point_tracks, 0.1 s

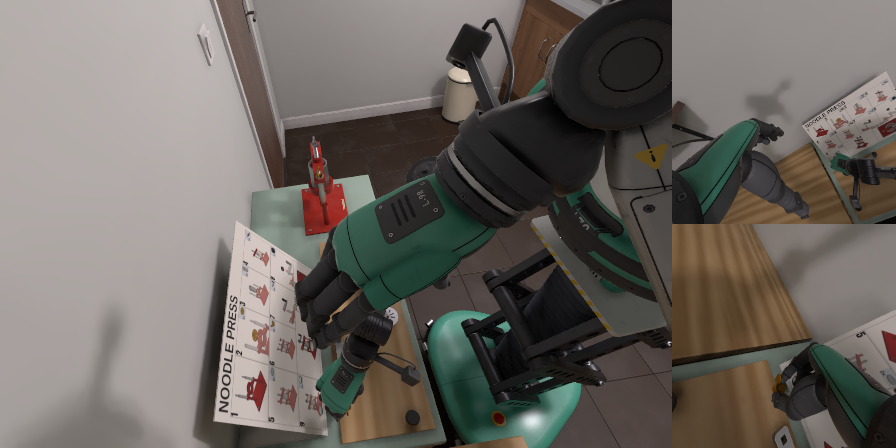R 22 382 705, 8 65 76, -66 61 -45, 6, tips 15 31 124, 16 59 125, 7 44 69, -10 40 60, -21 40 55. L 39 62 308, 9 65 75, 98 -18 5, 96, tips 15 12 123, 21 -106 124, 4 -106 125, -13 -107 122, -28 -104 102. Base. Camera 837, -9 -65 -75
0: (341.7, 389.3, 0.614)
1: (349.4, 399.6, 0.711)
2: (341.5, 410.0, 0.699)
3: (0.015, 0.031, 0.124)
4: (0.016, 0.059, 0.125)
5: (0.007, 0.044, 0.069)
6: (-0.010, 0.040, 0.060)
7: (-0.021, 0.040, 0.055)
10: (379.6, 197.4, 0.218)
11: (438.8, 278.2, 0.311)
12: (315.6, 302.2, 0.305)
13: (0.015, 0.012, 0.123)
14: (0.021, -0.106, 0.124)
15: (0.004, -0.106, 0.125)
16: (-0.013, -0.107, 0.122)
17: (-0.028, -0.104, 0.102)
base: (0.000, 0.000, 0.000)

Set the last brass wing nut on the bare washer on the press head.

0: (343.5, 358.6, 0.624)
1: (350.2, 374.2, 0.719)
2: (343.8, 381.4, 0.710)
3: (0.016, 0.038, 0.122)
4: (0.017, 0.053, 0.123)
5: (0.007, 0.044, 0.066)
6: (-0.010, 0.041, 0.059)
7: (-0.021, 0.041, 0.053)
10: (379.6, 196.3, 0.218)
11: (438.7, 277.5, 0.311)
12: (315.6, 301.5, 0.306)
